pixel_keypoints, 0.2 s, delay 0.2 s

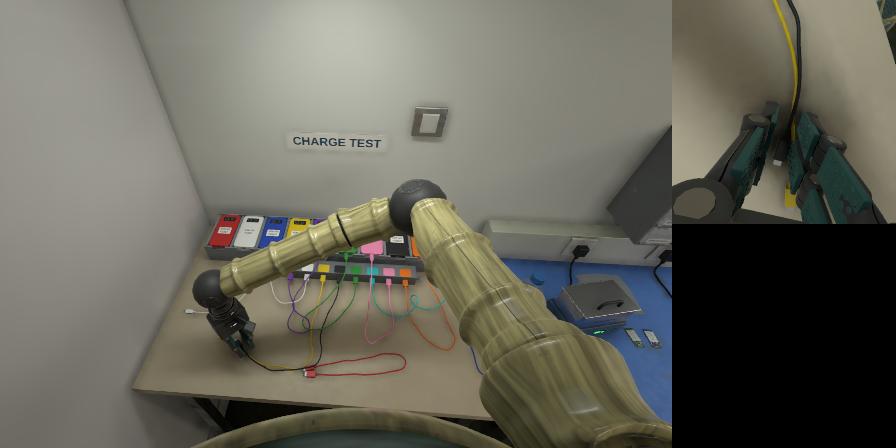R -255 323 879, 9 77 63, -72 49 -49, 21. Base. Camera 1676, 0 -71 -70

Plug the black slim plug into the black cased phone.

R392640507412671507399686507 B500500500
